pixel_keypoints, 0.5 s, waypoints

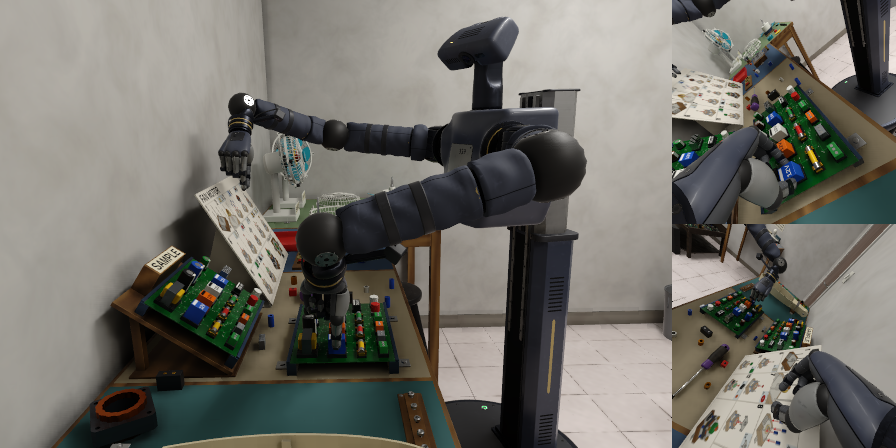R -231 -101 1148, 3 98 21, -2 21 -98, 8, tips 15 31 124, 15 63 126, 7 44 74, -10 40 66, -21 39 59. L 0 188 755, 3 98 22, 2 21 -98, 7, tips 15 -30 124, 16 -60 125, 7 -45 63, -10 -43 56, -22 -42 51. Base. Camera 401, -3 -98 -21

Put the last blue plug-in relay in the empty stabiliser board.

R405368500t500500500i500500500m500500501r500500501l500500500 L497550495499660490499647500t500505500i500495500m500500501r500500500l500500500 B500500500
